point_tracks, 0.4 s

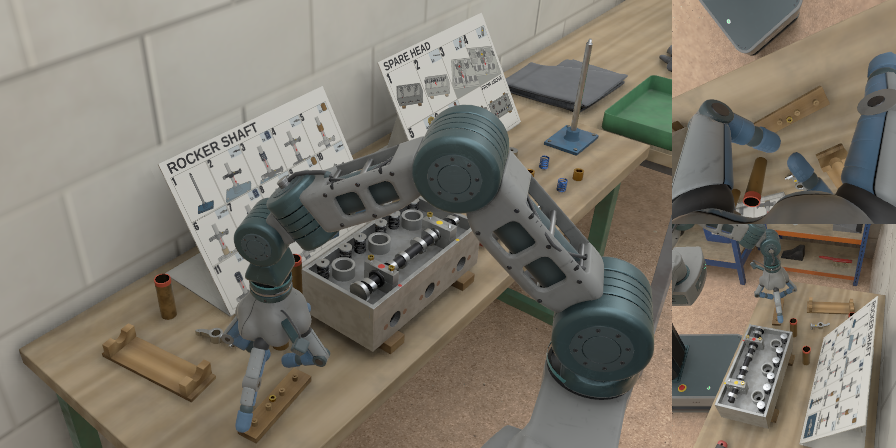R -91 220 1138, 0 80 60, -95 -19 25, 18, tips 0 -19 127, 124 0 138, 0 19 127, -124 0 138. Base. Camera 908, -1 -82 -57
0: (271.7, 309.2, 1.066)
1: (287.5, 369.8, 1.133)
2: (264.1, 363.9, 1.142)
3: (0.000, -0.019, 0.127)
4: (0.124, 0.000, 0.138)
5: (0.000, 0.019, 0.127)
6: (-0.124, 0.000, 0.138)
base: (0.000, 0.000, 0.000)

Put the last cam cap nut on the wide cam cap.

0: (266.5, 333.7, 1.096)
1: (282.9, 393.2, 1.159)
2: (260.2, 387.7, 1.169)
4: (0.123, 0.000, 0.138)
5: (0.000, 0.018, 0.128)
6: (-0.123, 0.000, 0.139)
